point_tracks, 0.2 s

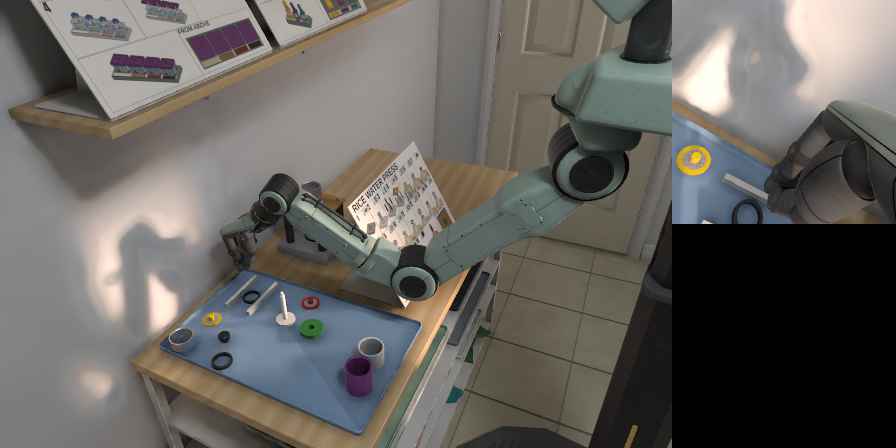R -229 98 1268, 2 83 55, -82 -30 48, 0, tips 19 46 148, 29 57 149, 8 62 149, -13 50 72. Base. Camera 877, -6 -84 -53
0: (236.7, 222.3, 1.201)
1: (245.6, 263.9, 1.263)
2: (239.7, 261.2, 1.272)
3: (0.019, 0.046, 0.148)
4: (0.029, 0.057, 0.149)
5: (0.008, 0.062, 0.149)
6: (-0.013, 0.050, 0.072)
base: (0.000, 0.000, 0.000)

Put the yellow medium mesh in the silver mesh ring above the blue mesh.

0: (232.1, 226.8, 1.199)
1: (241.5, 268.4, 1.260)
2: (235.3, 265.4, 1.270)
3: (0.019, 0.043, 0.148)
4: (0.031, 0.066, 0.150)
5: (0.008, 0.068, 0.149)
6: (-0.013, 0.049, 0.075)
